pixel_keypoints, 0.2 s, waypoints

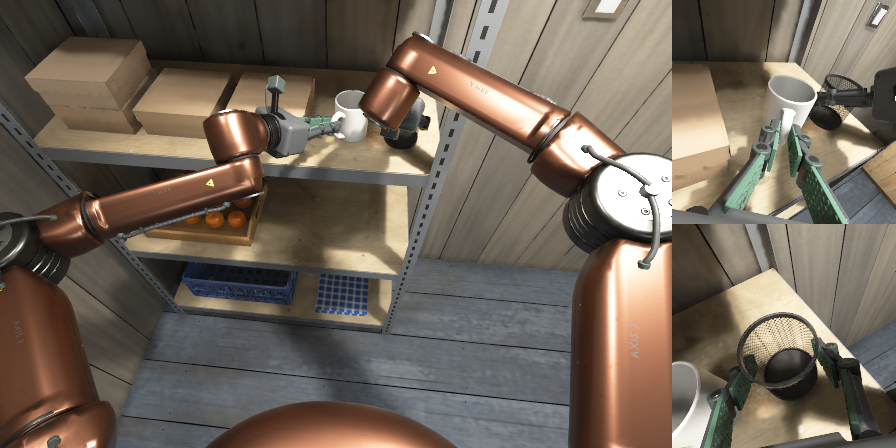R 157 -242 817, 28 -17 94, 93 30 -22, 78. L -15 -219 778, 59 -28 76, 76 53 -39, 14. Camera 1034, 0 -60 -80

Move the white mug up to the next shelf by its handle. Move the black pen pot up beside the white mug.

R560335502543336504590353500 L455357502502360497483344508
